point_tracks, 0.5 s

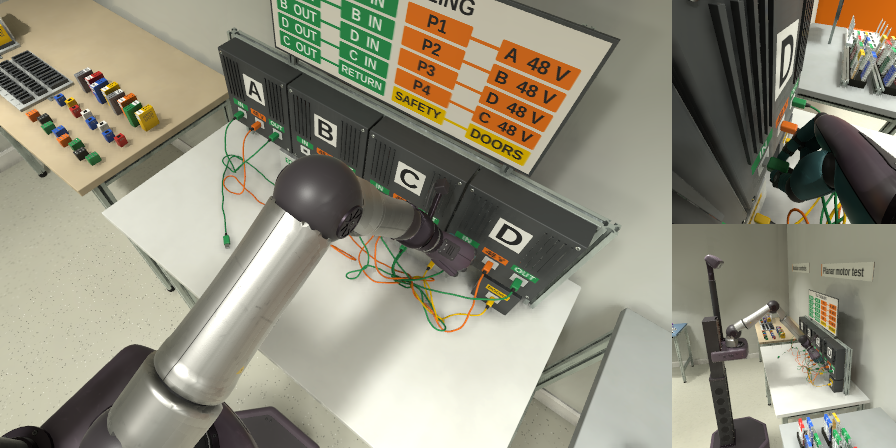R 284 65 918, 29 14 95, 81 50 -32, 4, tips 16 34 124, 16 61 125, 7 45 62, -10 43 56, -22 42 51. Base. Camera 1760, 3 -56 -83
0: (457.5, 246.8, 0.805)
1: (452.9, 248.3, 0.922)
2: (462.3, 253.7, 0.914)
3: (0.016, 0.034, 0.124)
4: (0.016, 0.061, 0.125)
5: (0.007, 0.045, 0.062)
6: (-0.010, 0.043, 0.056)
7: (-0.022, 0.042, 0.051)
base: (0.000, 0.000, 0.000)

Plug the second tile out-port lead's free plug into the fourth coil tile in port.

0: (458.8, 240.9, 0.813)
1: (454.8, 243.5, 0.930)
2: (462.5, 247.9, 0.924)
3: (0.020, 0.062, 0.112)
4: (0.022, 0.031, 0.111)
5: (0.007, 0.046, 0.063)
7: (-0.021, 0.042, 0.051)
